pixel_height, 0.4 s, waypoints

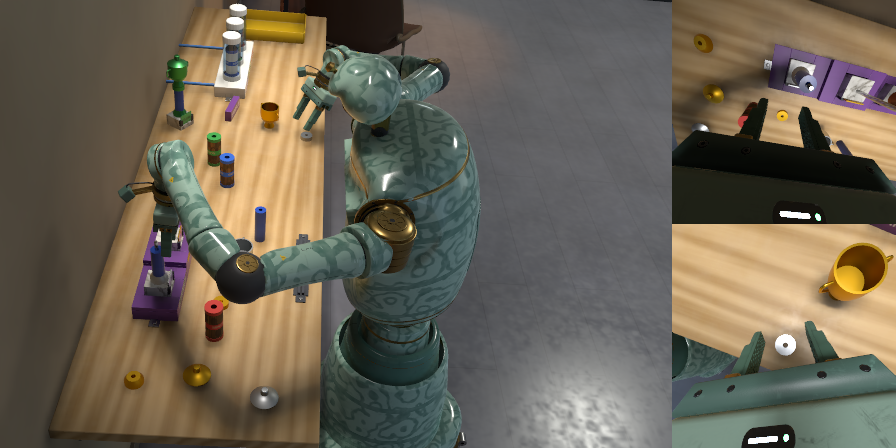R 4 1197 1934, -44 86 -25, -51 0 86, 57. L -260 1060 1192, -7 100 0, -1 0 100, 44. Base. Camera 1259, 6 63 77, 100 -9 0

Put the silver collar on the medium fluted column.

R305125047499500500500 L156281164500500521500 B500500500
